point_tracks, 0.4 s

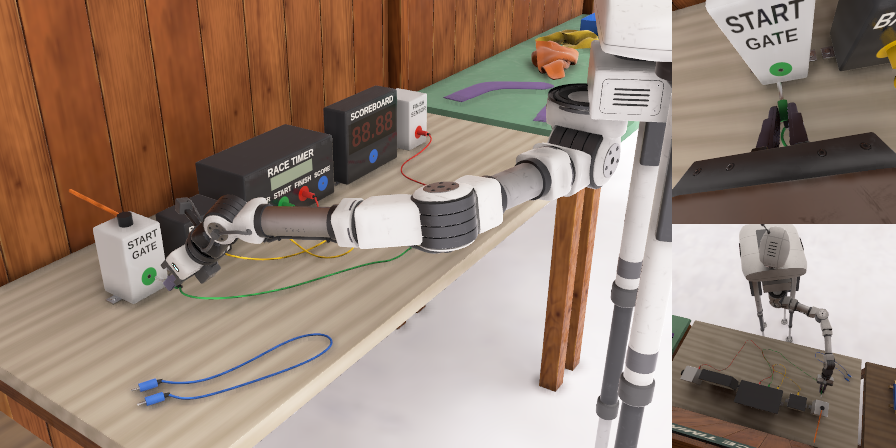R -296 104 1434, -53 50 69, 57 -39 72, 13. Base. Camera 781, -4 -89 -45
0: (200.8, 248.6, 1.351)
1: (167.3, 283.6, 1.422)
2: (180.0, 275.7, 1.446)
base: (0.000, 0.000, 0.000)

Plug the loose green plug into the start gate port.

0: (196.2, 250.6, 1.356)
1: (166.6, 282.5, 1.434)
2: (174.9, 277.9, 1.448)
